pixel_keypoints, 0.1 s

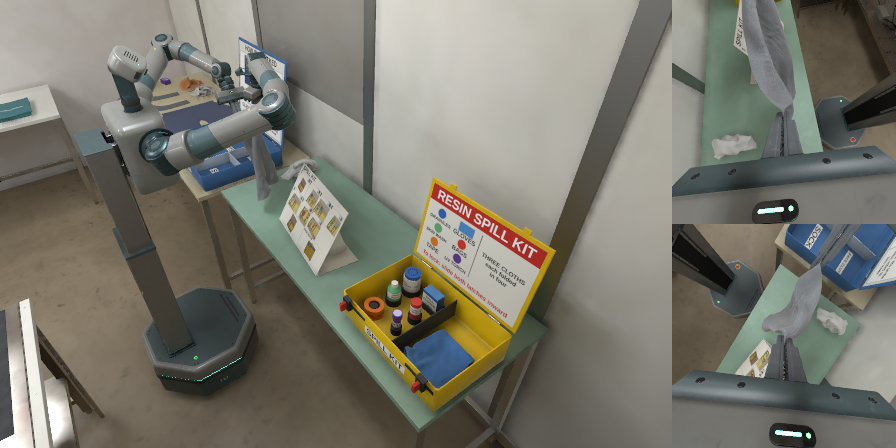R -317 -434 1794, -8 66 75, 52 -61 60, 3. L -431 -452 1968, 34 93 15, -84 37 -41, 2. Base. Camera 2094, -4 -78 -63

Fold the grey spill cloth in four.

R420314499417353499424348502 L391304489400344498402343496 B500500500
